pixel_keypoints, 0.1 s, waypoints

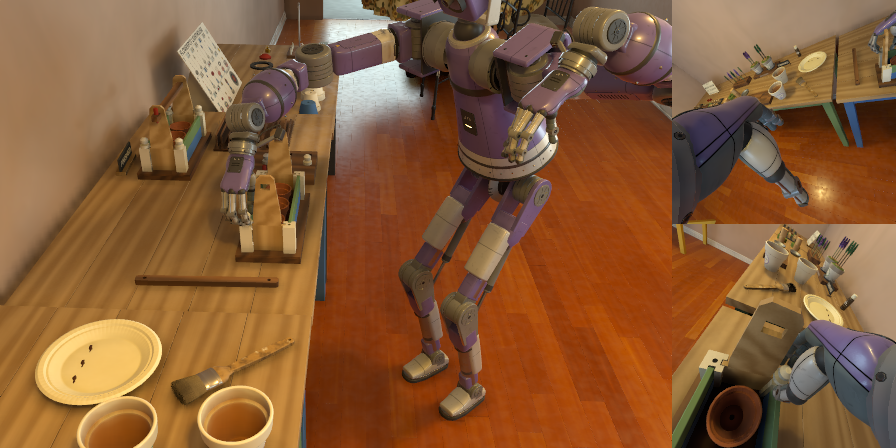R -203 -22 1454, 10 86 51, -28 51 -81, 33, tips 12 24 124, 22 69 124, 5 74 123, -13 74 122. L 351 -142 1131, -1 85 53, 83 -29 47, 96, tips 15 12 123, 21 -106 124, 4 -106 125, -13 -107 122. Base. Camera 1663, 1 -85 -53

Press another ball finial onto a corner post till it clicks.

R403415500416475502406494498t498499500i499502501m499501503r500500500 L705283500715370500671391500 B500500500
